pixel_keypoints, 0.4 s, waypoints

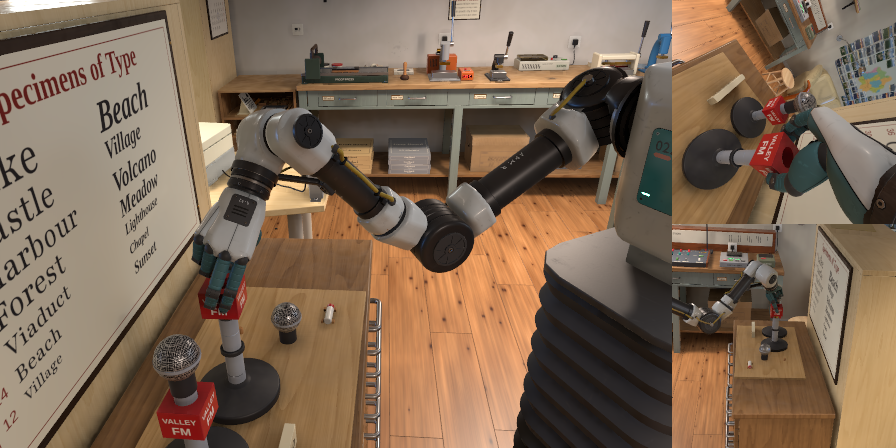R -154 92 696, -35 83 44, -6 45 -89, 46, tips 15 13 124, 23 74 126, 6 74 125, -10 42 56, -22 42 51. Base. Camera 597, -3 -89 -45

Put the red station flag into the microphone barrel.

R412496506393587496384619516t501523496i499488498m500488496r500500500l501499501 B500500500
